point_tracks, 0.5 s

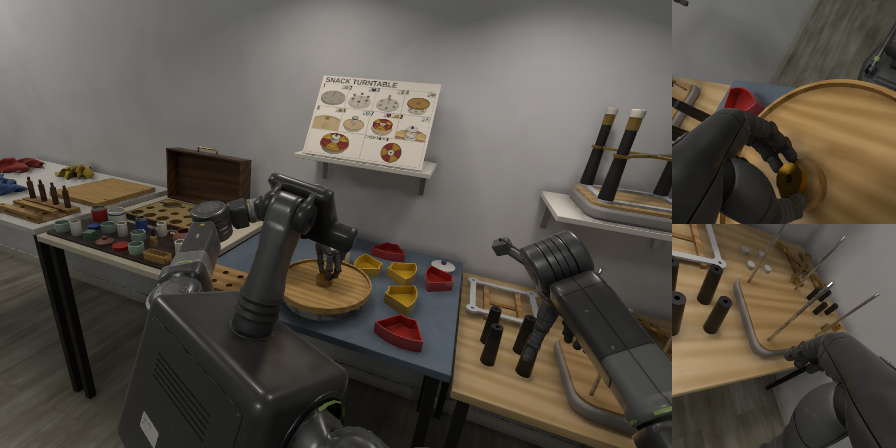R 382 218 621, -8 93 37, 91 -9 41, 96, tips 15 -12 123, 21 106 124, 4 106 125, -13 107 122, -28 104 102. L -29 142 1021, -8 93 37, -52 -35 78, 30, tips 15 -21 124, 25 -67 125, 5 -65 124, -10 -43 56, -22 -42 51. Base. Camera 594, 8 -93 -37
0: (572.7, 287.9, 0.576)
1: (528.2, 353.7, 0.597)
2: (571.1, 338.6, 0.644)
3: (0.015, -0.012, 0.123)
4: (0.021, 0.106, 0.124)
5: (0.004, 0.106, 0.125)
6: (-0.013, 0.107, 0.122)
7: (-0.028, 0.104, 0.102)
10: (328.0, 233.9, 0.977)
11: (321.0, 267.8, 1.040)
12: (329.4, 275.6, 1.002)
13: (0.015, -0.021, 0.124)
14: (0.025, -0.067, 0.125)
15: (0.005, -0.065, 0.124)
16: (-0.010, -0.043, 0.056)
17: (-0.022, -0.042, 0.051)
base: (0.000, 0.000, 0.000)

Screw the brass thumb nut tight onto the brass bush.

0: (572.7, 288.2, 0.577)
1: (528.2, 354.0, 0.597)
2: (571.1, 338.9, 0.645)
10: (328.1, 233.7, 0.978)
11: (316.6, 271.1, 1.020)
12: (333.8, 271.7, 1.025)
13: (0.016, -0.023, 0.124)
14: (0.024, -0.069, 0.125)
15: (0.006, -0.068, 0.124)
16: (-0.010, -0.041, 0.060)
17: (-0.021, -0.040, 0.054)
